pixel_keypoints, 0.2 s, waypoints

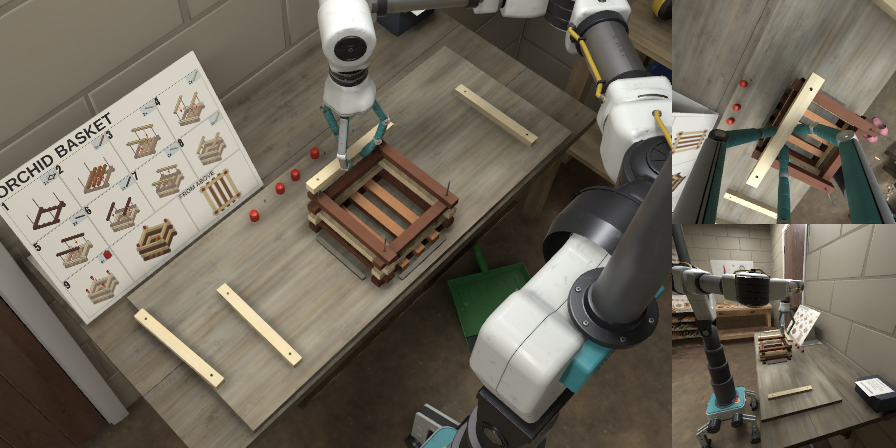R 29 -122 1367, 4 53 85, 71 58 -40, 26, tips 0 -17 199, 17 10 200, -18 10 199. Base. Camera 1264, -1 -52 -85

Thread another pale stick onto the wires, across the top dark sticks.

R513333505509391502522405507t500515495i496489497m505489497
